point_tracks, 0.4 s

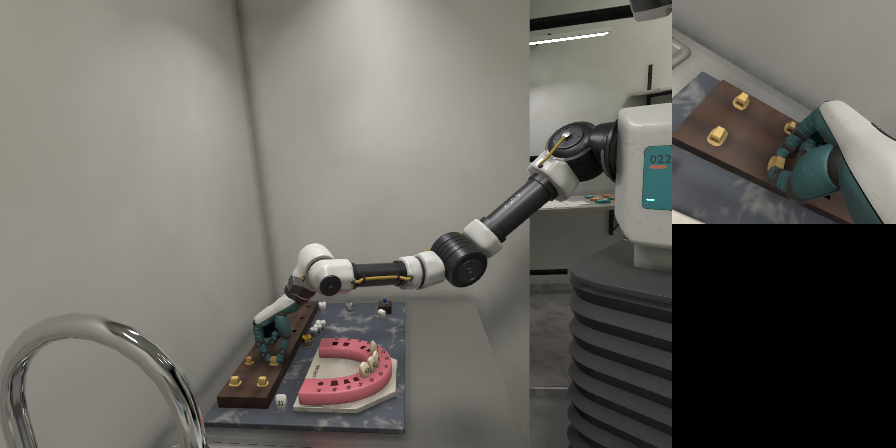R -134 285 863, 6 100 3, -98 5 18, 2, tips 15 33 124, 16 58 126, 6 43 73, -10 40 64, -21 40 58. Base. Camera 486, -9 -98 -19
0: (268.9, 300.2, 0.859)
1: (277.4, 355.6, 0.861)
2: (267.5, 355.5, 0.865)
3: (0.015, 0.033, 0.124)
4: (0.016, 0.058, 0.126)
5: (0.006, 0.043, 0.073)
6: (-0.010, 0.040, 0.064)
7: (-0.021, 0.040, 0.058)
base: (0.000, 0.000, 0.000)

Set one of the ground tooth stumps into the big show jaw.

0: (268.3, 288.2, 0.855)
1: (276.8, 343.9, 0.856)
2: (267.8, 344.1, 0.859)
3: (0.017, 0.046, 0.120)
4: (0.018, 0.046, 0.122)
5: (0.006, 0.043, 0.069)
6: (-0.010, 0.040, 0.060)
7: (-0.021, 0.040, 0.055)
